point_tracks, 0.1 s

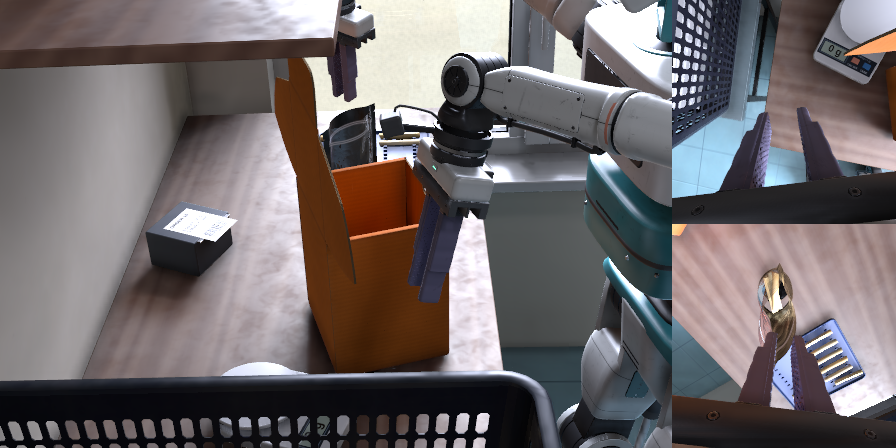R 15 -241 1793, 8 76 64, -73 -39 56, 17. L 108 73 1201, -19 90 39, -24 -43 87, 30. Base. Camera 1045, -6 -84 -54
0: (338.2, 31.2, 1.716)
1: (351.0, 93.2, 1.783)
2: (336.0, 86.8, 1.804)
10: (446.4, 192.8, 1.154)
11: (417.0, 273.1, 1.223)
12: (430.2, 293.1, 1.179)
base: (0.000, 0.000, 0.000)

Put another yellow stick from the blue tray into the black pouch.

0: (345.0, 13.7, 1.721)
1: (348.3, 77.9, 1.788)
2: (333.8, 67.2, 1.812)
10: (446.6, 192.4, 1.154)
11: (417.3, 272.7, 1.223)
12: (430.5, 292.7, 1.179)
